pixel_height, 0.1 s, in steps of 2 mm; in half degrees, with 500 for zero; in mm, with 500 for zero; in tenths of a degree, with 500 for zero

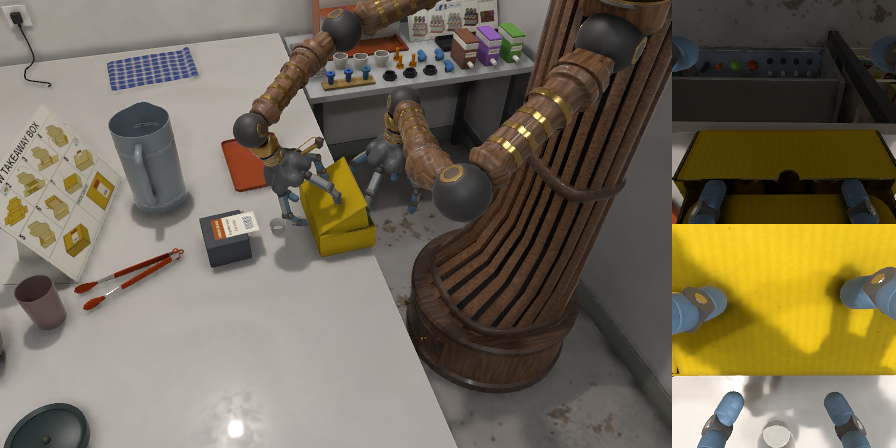R -66 986 1119, 48 87 13, -39 35 -85, 123, tips 0 -73 178, 76 -5 178, 0 70 179, -69 0 179. L 119 1011 1171, -16 99 -5, 86 11 -49, 174, tips 0 98 179, 98 0 179, 3 -95 180, -95 3 180. Base. Camera 1836, 0 69 72, 100 0 0

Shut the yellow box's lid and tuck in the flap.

R314203414498500513495t500505501i488509501m501499500r499500500 L384188419500500501479t500488502i482500503m497516502r515497501 B500500500
